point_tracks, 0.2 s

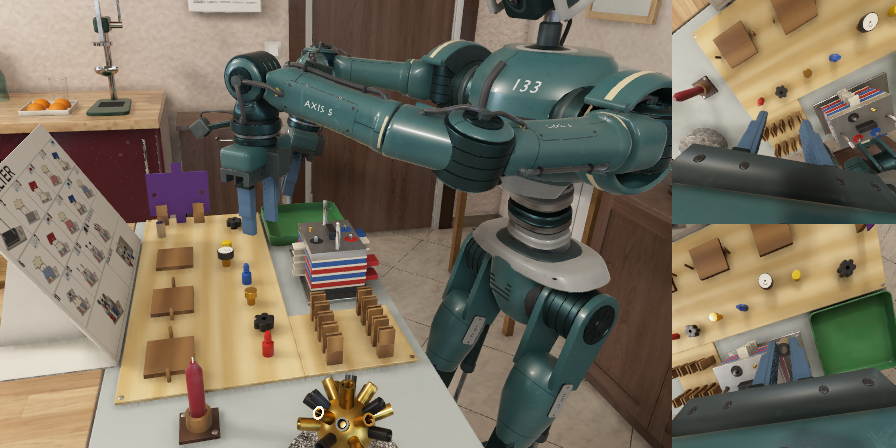R -94 -72 1048, -27 90 34, -16 -39 91, 17. L -113 -7 806, -2 91 42, 45 -36 81, 46. Base. Camera 522, 2 -91 -41
0: (302.0, 126.6, 1.007)
1: (287.3, 189.2, 1.031)
2: (285.9, 183.0, 1.065)
10: (255.9, 140.2, 0.756)
11: (271.5, 210.8, 0.832)
12: (246.5, 226.6, 0.779)
base: (0.000, 0.000, 0.000)

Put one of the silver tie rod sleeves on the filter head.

0: (327.5, 116.2, 0.984)
1: (312.5, 179.6, 1.014)
2: (310.8, 176.4, 1.033)
